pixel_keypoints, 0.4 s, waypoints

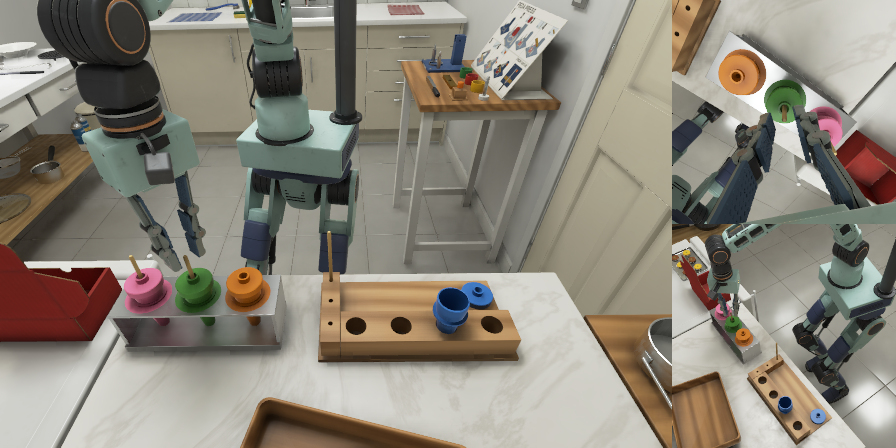R -215 34 517, 2 78 63, -64 49 -59, 26. Camera 533, -2 -77 -63

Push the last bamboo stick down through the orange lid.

R358364465
